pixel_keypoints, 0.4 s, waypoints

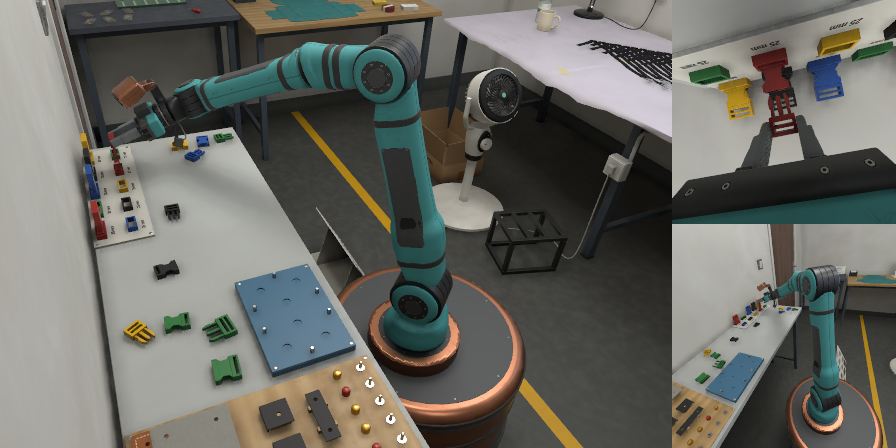R -564 -219 1375, -87 48 -12, 41 57 -72, 33. Base. Camera 1632, 4 -80 -60

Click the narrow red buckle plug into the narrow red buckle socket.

R322345505280375496281380513 B500500500
